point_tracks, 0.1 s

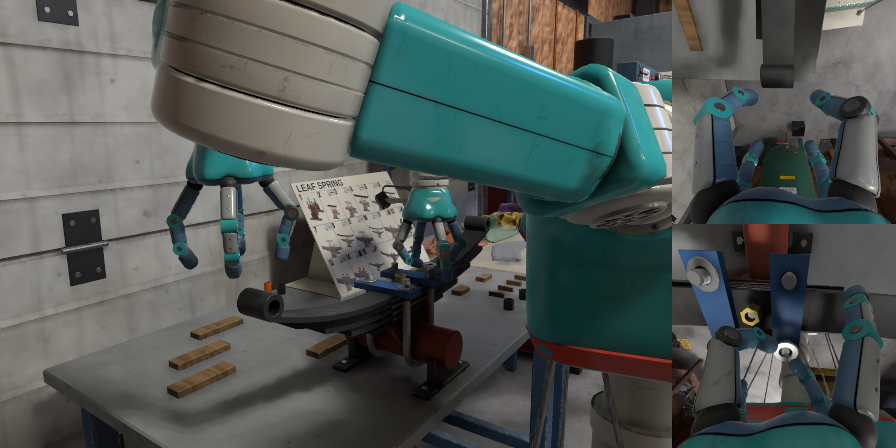R 150 69 820, 2 100 9, 99 -4 13, 21, tips 0 -18 111, 80 0 120, 0 17 111, -79 0 120. L -103 31 531, 4 98 18, 99 -6 13, 77, tips 0 45 123, 45 0 123, 0 -45 123, -45 0 123. Base. Camera 381, -3 -98 -17
0: (428.4, 190.9, 0.809)
1: (416.3, 266.7, 0.817)
2: (441.2, 265.5, 0.823)
3: (0.000, -0.018, 0.111)
4: (0.080, 0.000, 0.120)
5: (0.000, 0.017, 0.111)
6: (-0.079, 0.000, 0.120)
10: (226.8, 135.8, 0.510)
11: (282.1, 250.3, 0.537)
12: (187.2, 256.5, 0.525)
13: (0.000, 0.045, 0.123)
14: (0.045, 0.000, 0.123)
15: (0.000, -0.045, 0.123)
16: (-0.045, 0.000, 0.123)
base: (0.000, 0.000, 0.000)

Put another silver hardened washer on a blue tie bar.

0: (429.5, 192.1, 0.808)
1: (422.0, 267.8, 0.817)
2: (438.0, 267.0, 0.820)
3: (0.000, -0.014, 0.109)
4: (0.081, 0.000, 0.119)
5: (0.000, 0.012, 0.108)
10: (226.6, 136.0, 0.510)
11: (281.8, 250.4, 0.537)
12: (187.2, 256.5, 0.525)
